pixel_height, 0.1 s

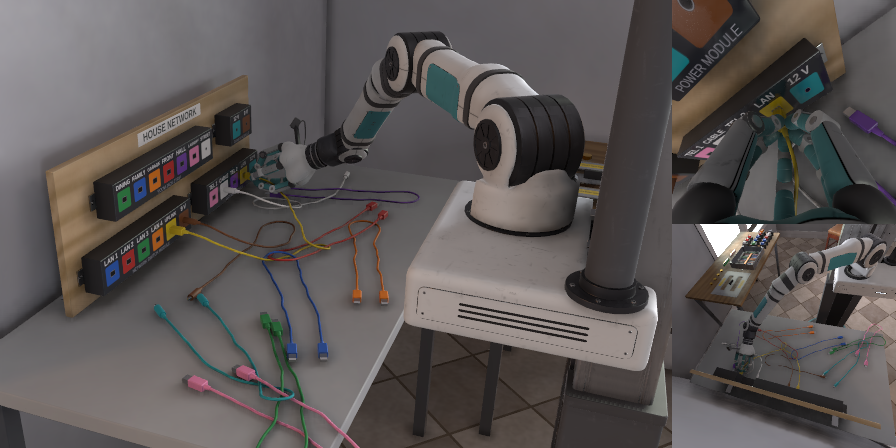R -165 643 1672, -84 44 30, 42 90 -15, 8, tips 0 -12 147, 13 -3 146, 6 10 146, -6 11 146, -14 -3 146. Base. Camera 707, 1 41 91, 100 -3 0

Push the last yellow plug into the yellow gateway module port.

R251173068500500500492t500513492i485503491m492486490r509486490l515503491
